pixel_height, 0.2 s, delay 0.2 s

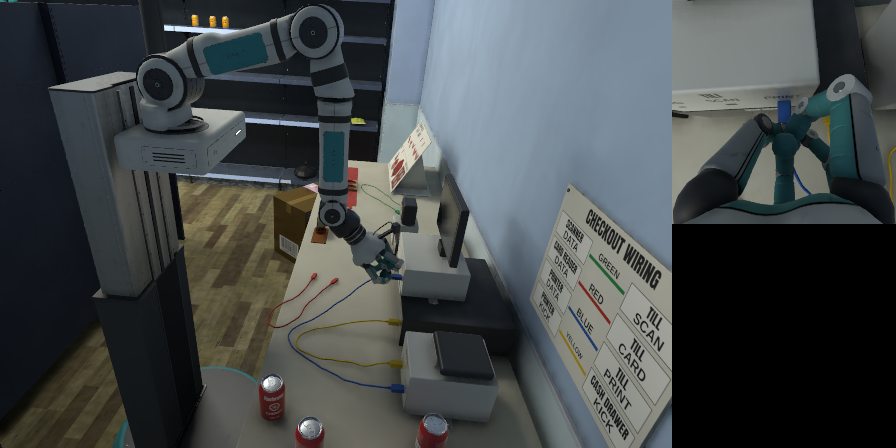R 185 630 918, 67 74 -2, -66 59 -47, 18, tips 0 17 120, 19 -10 106, 4 10 135, 13 -18 87, -9 1 134. Base. Camera 760, 2 46 89, 100 -5 0

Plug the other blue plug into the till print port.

R390275126500500499495t500502498i500500499m492488491r499500505l513502490 B500500500
